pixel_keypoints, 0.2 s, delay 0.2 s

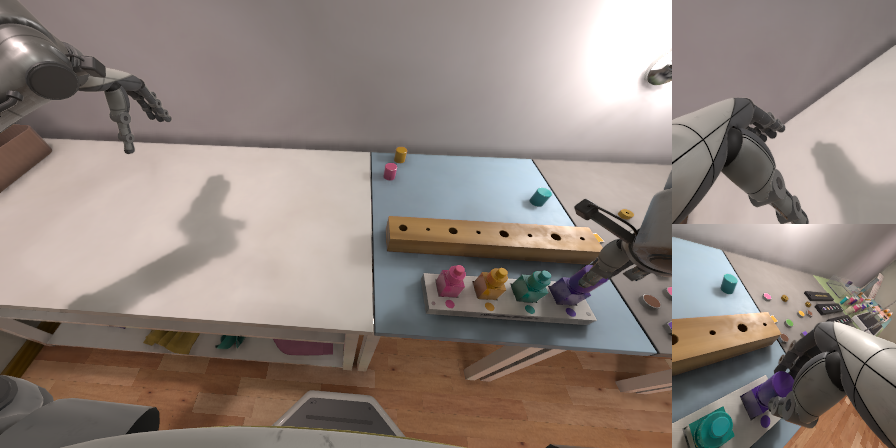R 466 92 477, 0 64 77, 88 -36 30, 27, tips 15 28 134, 25 71 135, 6 70 135, -11 46 60. L -397 -197 559, 0 64 77, -7 77 -64, 104, tips 9 10 133, 25 -112 135, 6 -113 135, -11 -113 131. Base. Camera 538, 0 -64 -77

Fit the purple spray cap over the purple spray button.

R805525535743588533753577523t501533488i498483495m500484493r500499501 L275267500 B500500500
